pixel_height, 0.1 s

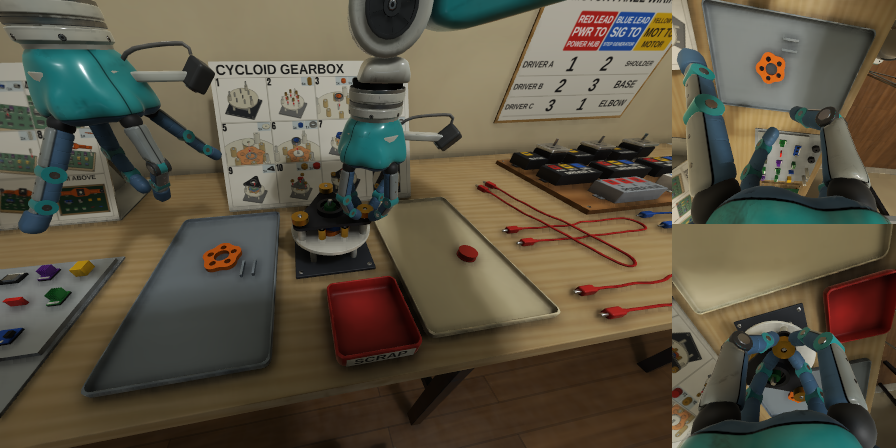R 44 187 277, 0 100 1, -79 0 -62, 19, tips 0 -16 123, 16 0 123, 0 16 123, -16 0 122. L -215 126 231, 0 100 -1, 88 0 -47, 22, tips 0 18 123, 92 0 112, 0 -18 123, -91 0 113. Base. Head -10 38. Camera 286, 0 62 79, 100 0 0

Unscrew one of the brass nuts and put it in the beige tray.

R365207100500442500486t500513493i480500490m501482490r517499491 L150186160500500500501i504500496m500501500r496500496 B500500500
